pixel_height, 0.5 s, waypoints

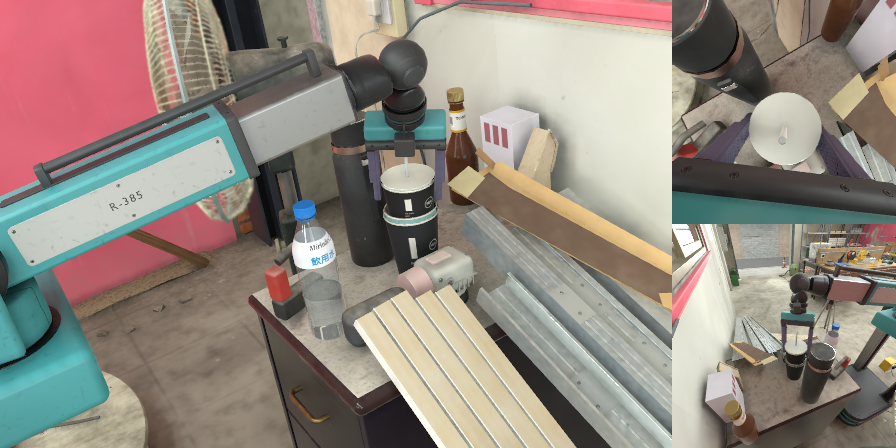R 32 542 1141, -6 93 35, 99 11 -12, 94. Camera 718, -8 45 89, 98 17 0

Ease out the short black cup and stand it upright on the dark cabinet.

R391174215497503500498
